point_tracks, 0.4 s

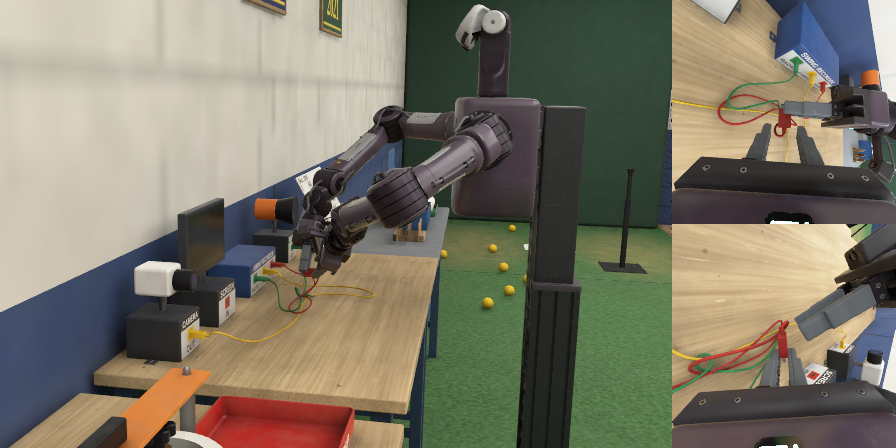R -83 117 1905, -14 82 -56, -12 -57 -81, 11. L -45 107 1864, -37 48 80, 14 -82 56, 36. Base. Camera 558, 2 -98 -18
0: (310.5, 230.0, 1.972)
1: (303.8, 271.3, 1.917)
2: (302.0, 265.1, 1.892)
10: (334.4, 243.6, 1.768)
11: (318.7, 256.1, 1.880)
12: (315.3, 274.9, 1.848)
base: (0.000, 0.000, 0.000)

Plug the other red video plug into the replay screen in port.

0: (310.9, 229.7, 1.972)
1: (304.0, 269.9, 1.913)
2: (302.9, 265.8, 1.897)
10: (334.6, 244.0, 1.769)
11: (318.6, 256.3, 1.880)
12: (315.4, 275.1, 1.849)
